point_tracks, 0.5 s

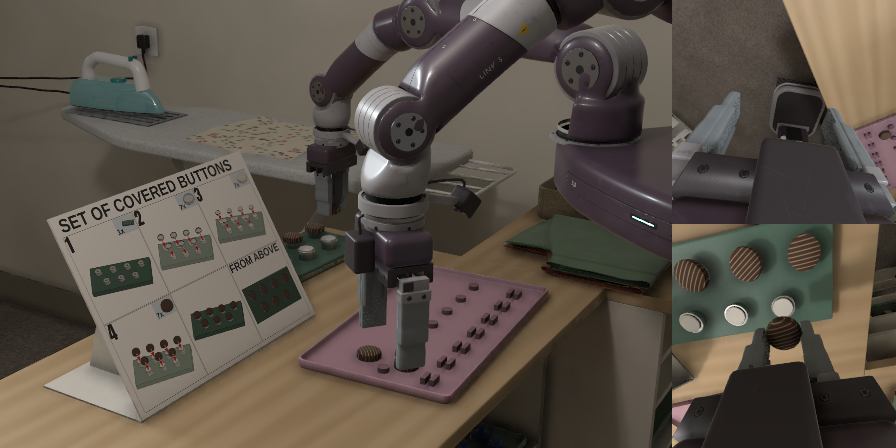R -7 -35 1982, 0 94 33, 59 -27 76, 37. L 57 114 1084, 0 94 33, -32 -31 89, 94. Base. Camera 1503, 0 -94 -33
0: (330.8, 143.0, 1.943)
1: (322.1, 208.5, 1.960)
2: (340.0, 200.8, 2.004)
10: (392.0, 223.9, 1.044)
11: (370.4, 312.4, 1.135)
12: (411.6, 357.1, 1.033)
base: (0.000, 0.000, 0.000)

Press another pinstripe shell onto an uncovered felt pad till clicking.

0: (329.5, 151.3, 1.950)
1: (322.1, 215.8, 1.972)
2: (336.9, 209.2, 2.008)
10: (392.3, 224.0, 1.044)
11: (370.6, 312.4, 1.135)
12: (411.8, 357.3, 1.033)
